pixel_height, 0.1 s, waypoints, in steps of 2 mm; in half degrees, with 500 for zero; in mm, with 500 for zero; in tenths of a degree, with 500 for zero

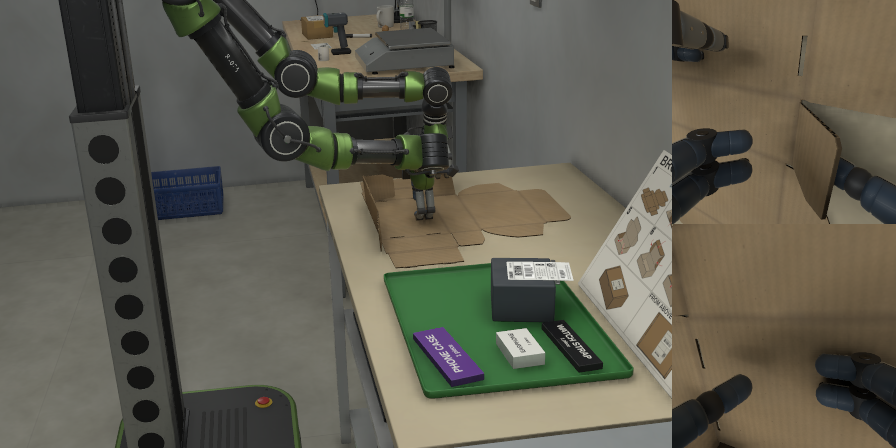R 160 756 1933, -4 94 35, 13 35 -93, 44, tips 0 -31 130, 12 30 131, -12 30 131. L 224 724 2043, 5 91 -41, -10 41 91, 44, tips 0 31 129, 12 -30 131, -12 -29 131. Base. Camera 1589, -2 38 93, 100 5 0

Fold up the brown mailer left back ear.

R415214408502500501513t500500500i500505504m500523506 L446189431493500500499t500499500i500500500m500500500 B500500499
